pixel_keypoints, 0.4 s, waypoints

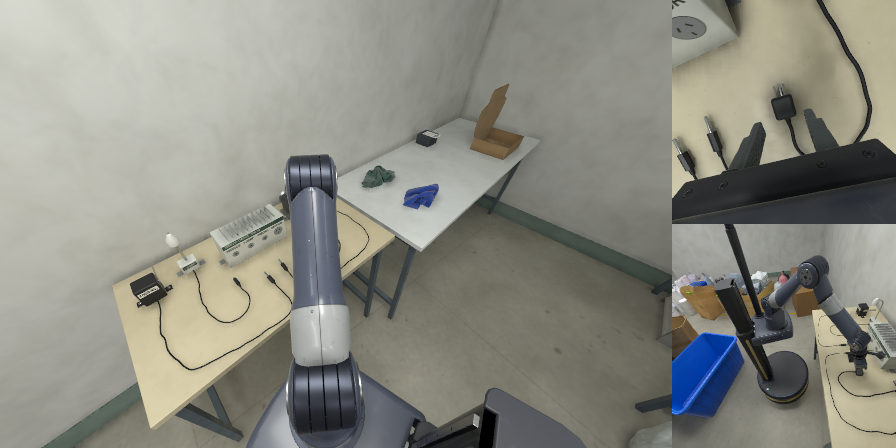R -106 67 982, -16 58 80, 79 -41 45, 52. Base. Camera 782, 0 -73 -68

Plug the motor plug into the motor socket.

R475506544 B500500500
